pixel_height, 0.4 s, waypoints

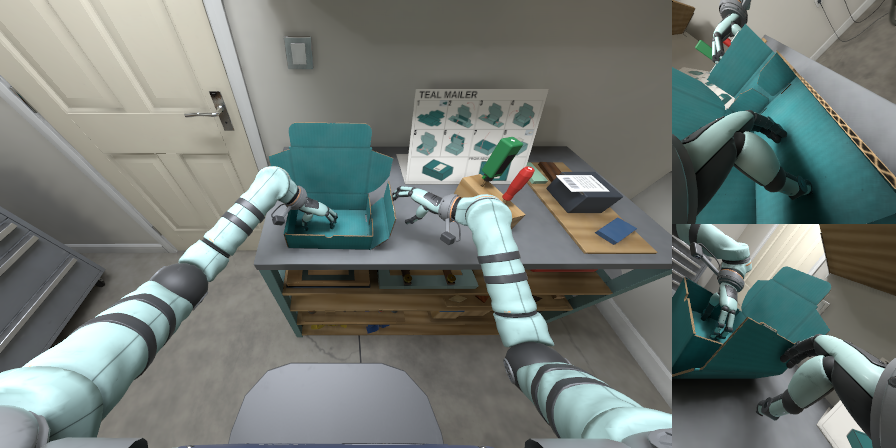R 179 454 421, -42 86 29, -54 -50 68, 60, tips 13 3 105, 18 75 105, 3 76 105. L -51 531 422, 1 100 2, -99 1 -15, 65, tips 12 0 104, 17 -77 105, 3 -78 105. Base. Head 0 46. Camera 545, 0 78 63, 100 0 0

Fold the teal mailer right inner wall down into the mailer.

R381206089512485502501t500500500i500500500m500500500 L318228000499500501498t500498500i501500500m500500501 B500500500 E500500
